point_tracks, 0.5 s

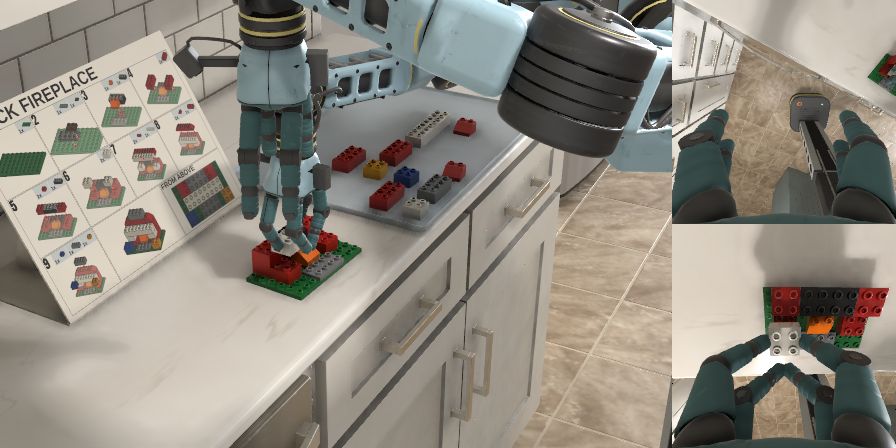R -54 21 1486, 1 88 48, 53 -42 74, 25, tips 18 -20 130, 19 22 131, -19 5 131, -19 -5 131. L -54 -49 1027, 2 87 48, 8 -48 87, 112, tips 19 66 131, 19 -66 131, -19 -66 131, -19 66 131. Base. Camera 1726, -1 -88 -48
0: (293.6, 160.0, 1.428)
1: (287.1, 245.4, 1.469)
2: (305.3, 231.4, 1.503)
3: (0.018, -0.020, 0.130)
4: (0.019, 0.022, 0.131)
5: (-0.019, 0.005, 0.131)
6: (-0.019, -0.005, 0.131)
10: (272.9, 52.7, 0.969)
11: (286.7, 143.1, 1.084)
12: (269.1, 204.1, 0.970)
13: (0.019, 0.066, 0.131)
14: (0.019, -0.066, 0.131)
15: (-0.019, -0.066, 0.131)
16: (-0.019, 0.066, 0.131)
base: (0.000, 0.000, 0.000)

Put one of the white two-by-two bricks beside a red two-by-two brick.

0: (293.7, 175.1, 1.439)
1: (290.9, 256.8, 1.486)
2: (302.9, 247.4, 1.508)
3: (0.018, 0.005, 0.118)
4: (0.019, -0.017, 0.109)
5: (-0.019, -0.032, 0.102)
6: (-0.019, 0.031, 0.103)
